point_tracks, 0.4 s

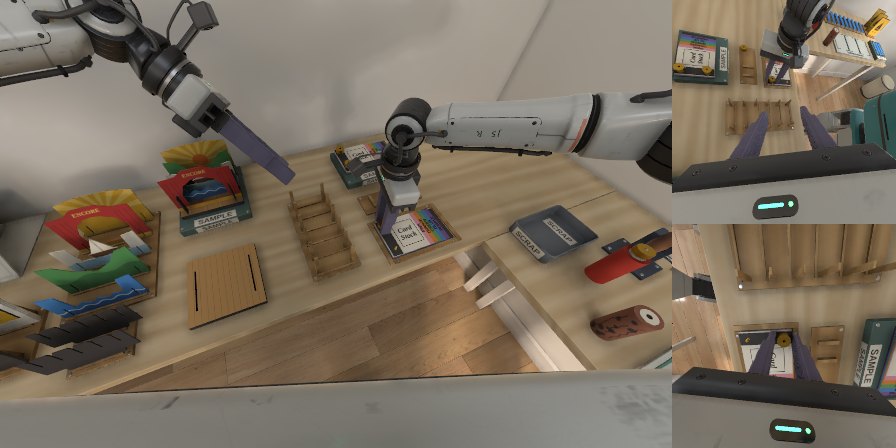R 114 -3 588, 0 59 81, -17 -80 58, 31. L -92 -94 417, 66 53 53, 32 43 -84, 60. Base. Head -2 54. Camera 504, 0 -59 -81
0: (391.5, 186.5, 0.491)
1: (385.2, 230.3, 0.573)
2: (379.4, 213.6, 0.603)
10: (217.1, 114.5, 0.354)
11: (284.6, 174.5, 0.383)
12: (278.3, 163.0, 0.451)
base: (0.000, 0.000, 0.000)
head: (-0.042, 0.939)

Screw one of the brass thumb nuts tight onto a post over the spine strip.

0: (391.5, 186.6, 0.491)
1: (386.3, 230.8, 0.573)
2: (378.4, 213.2, 0.604)
10: (217.3, 114.7, 0.354)
11: (284.7, 174.7, 0.384)
12: (278.3, 163.2, 0.451)
